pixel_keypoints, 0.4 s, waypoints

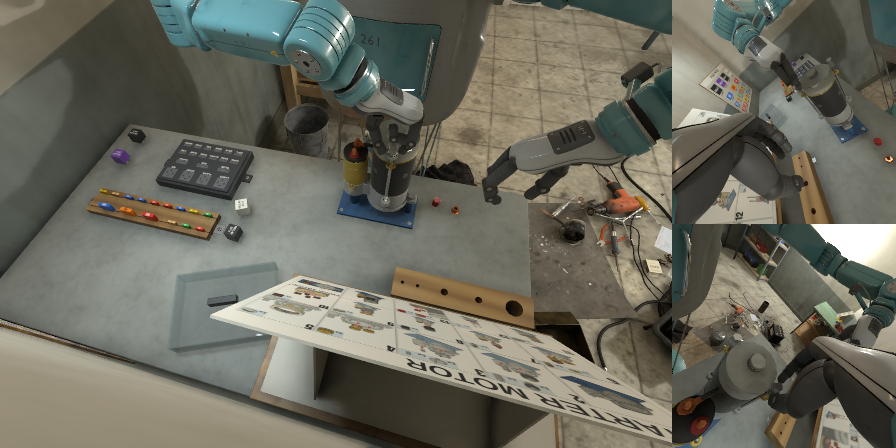R 96 -130 562, 5 51 86, 100 3 -8, 9, tips 14 31 124, 15 65 126, 7 44 67. L 266 -47 493, 4 52 85, 100 0 -4, 36, tips 15 -21 124, 24 -72 125, 6 -72 125. Base. Camera 668, -4 -52 -85

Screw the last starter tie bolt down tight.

R564294498550390491560379508t501503500i500495499m499499506 L718361500696452499655452500t500500500i500500500m500500500
